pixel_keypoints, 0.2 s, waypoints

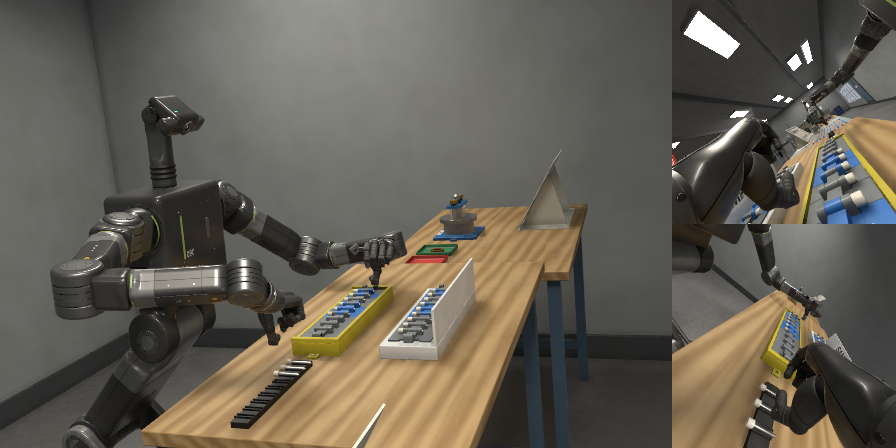R -110 235 1571, 20 89 41, 32 -45 83, 9, tips 18 30 107, 18 64 108, 6 43 74, -9 40 65, -22 39 59. L 85 129 1907, -16 72 -67, 24 69 68, 22, tips 17 -22 107, 17 -73 108, 7 -44 74, -10 -40 66, -21 -39 59. Base. Camera 580, -11 -98 -18

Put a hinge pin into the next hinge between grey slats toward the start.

R429619483439700483446684487t500500500i500500500m500500500r500500500l500500500 L539522500534582499531569501t500500500i500500500m500501499r500500500l501500499 B500500500
